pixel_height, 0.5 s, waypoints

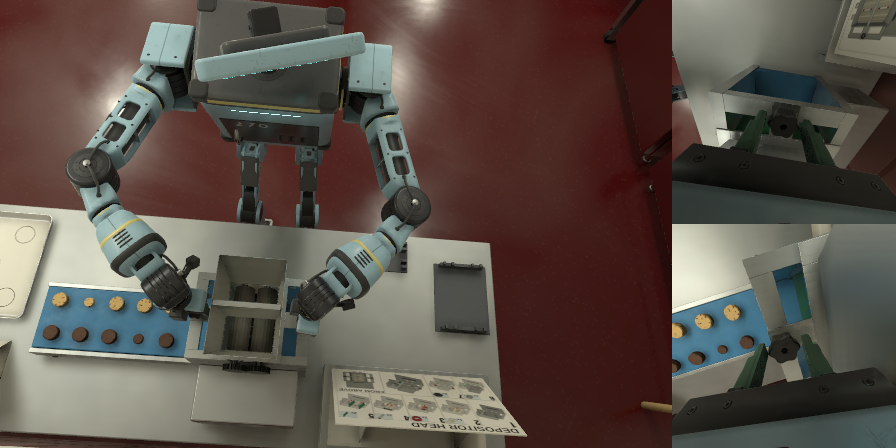R -258 1238 304, 13 99 0, 99 -13 -11, 48. L 12 1239 289, -13 99 2, -13 1 -99, 48. Base. Camera 1506, 7 91 40, 100 -7 0

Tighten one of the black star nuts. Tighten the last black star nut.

R194309267503527499484 L303318266496526501484 B500500500
